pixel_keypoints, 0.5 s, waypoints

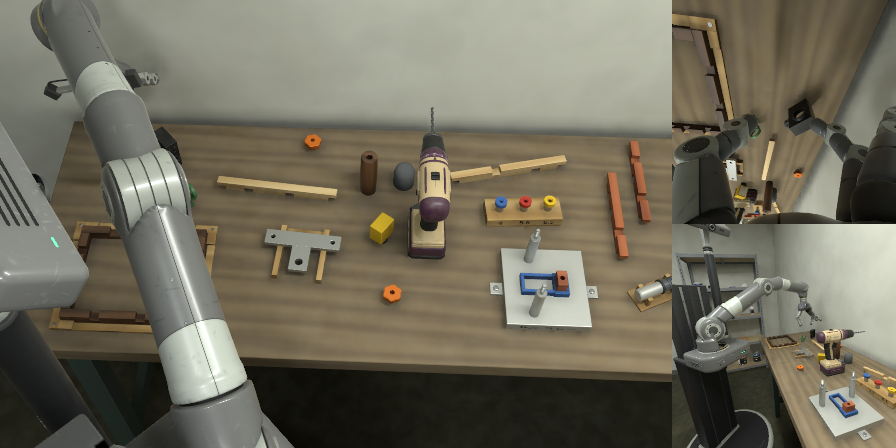R -375 -165 1534, 18 56 81, -1 -82 57, 72, tips 0 -48 176, 30 125 157, 0 46 178, -30 125 157. Base. Camera 1282, -1 -57 -82

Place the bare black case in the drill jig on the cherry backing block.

R284300500287399498323351493t500500500i500499500m500500500r500499500 B500500500
